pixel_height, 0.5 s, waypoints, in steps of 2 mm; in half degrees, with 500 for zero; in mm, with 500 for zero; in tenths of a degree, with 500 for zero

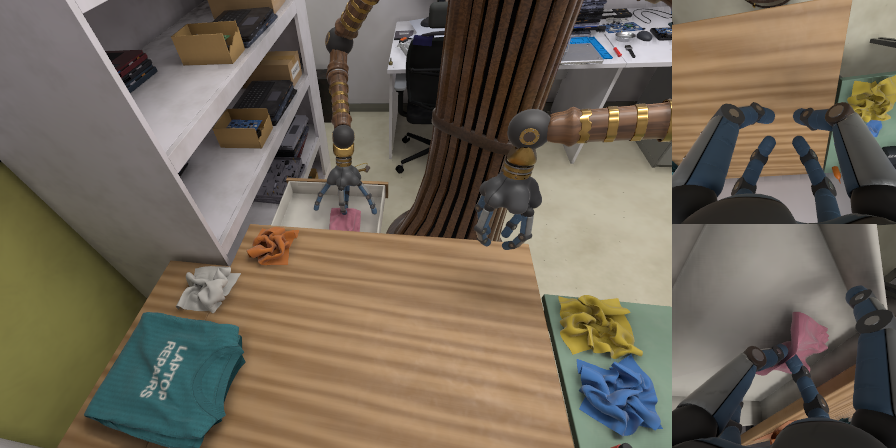R -74 955 930, -7 92 -37, -17 -38 -91, 0, tips 0 -6 179, 116 0 177, 1 14 179, -116 0 177. L 334 712 554, -6 98 -19, 89 14 44, 44, tips 0 32 179, 32 0 179, 0 -32 179, -32 0 179. Base. Camera 1699, -8 74 66, 99 11 0

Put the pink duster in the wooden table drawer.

R345211354504500500500t500524484i501500500m499468478r500500500 L496235494500500500501t500501500i500500500m501501501r500500500 B500500500
